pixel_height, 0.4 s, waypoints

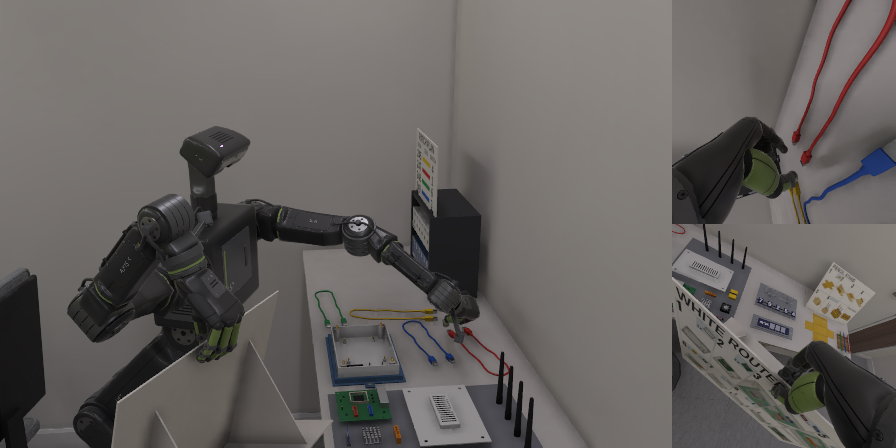R -206 531 976, -26 96 8, 92 27 -27, 0, tips 19 37 124, 22 49 125, 5 48 123, -12 45 121, -28 48 109. L 307 852 1694, -24 71 67, -95 -1 -32, 17, tips 15 -24 124, 15 -69 125, 6 -43 75, -10 -40 66, -21 -39 59. Base. Camera 905, -1 32 95, 100 2 0

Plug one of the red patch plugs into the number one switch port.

R210348374499500500500t503525489i497482491m500496498r500498499l500500500 L453328027500500499499t500500500i500500500m500500500r500500500l500500499 B500500500
